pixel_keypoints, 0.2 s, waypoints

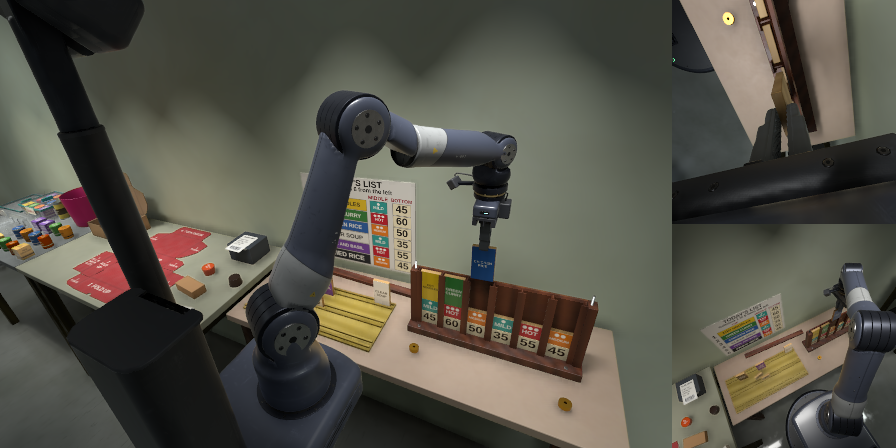R 348 46 821, 11 88 46, 48 -45 75, 10. Base. Camera 764, -11 -88 -46

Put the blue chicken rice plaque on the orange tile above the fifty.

R651459502645532507646526498 B500500500
